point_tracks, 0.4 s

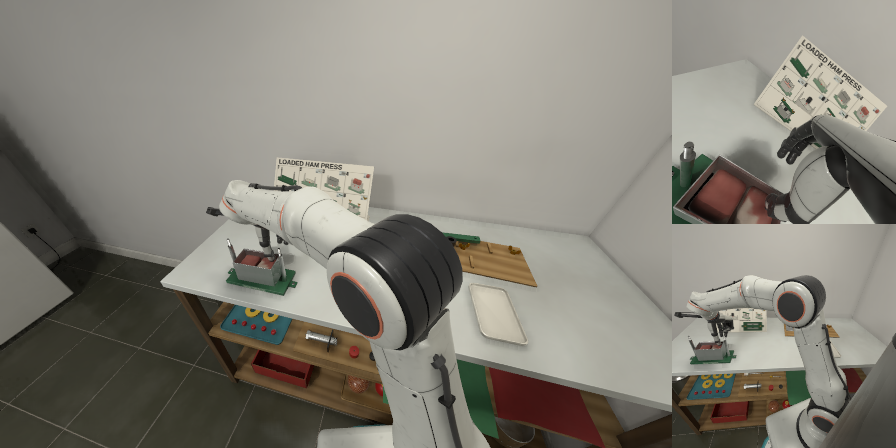R -197 79 788, -1 81 59, 25 -57 78, 64, tips 21 24 177, 34 109 178, 9 109 178, -14 57 94, -31 56 85. Base. Camera 625, 0 -81 -59
0: (271.0, 217.1, 0.718)
1: (270.7, 254.8, 0.756)
2: (281.8, 238.7, 0.821)
3: (0.021, 0.024, 0.177)
4: (0.034, 0.109, 0.178)
5: (0.009, 0.109, 0.178)
6: (-0.014, 0.057, 0.094)
7: (-0.031, 0.056, 0.085)
base: (0.000, 0.000, 0.000)

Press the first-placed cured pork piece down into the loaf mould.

0: (269.8, 219.7, 0.717)
1: (269.8, 257.2, 0.756)
2: (281.0, 240.8, 0.821)
3: (0.022, 0.024, 0.176)
5: (0.009, 0.110, 0.178)
6: (-0.014, 0.056, 0.093)
7: (-0.030, 0.056, 0.085)
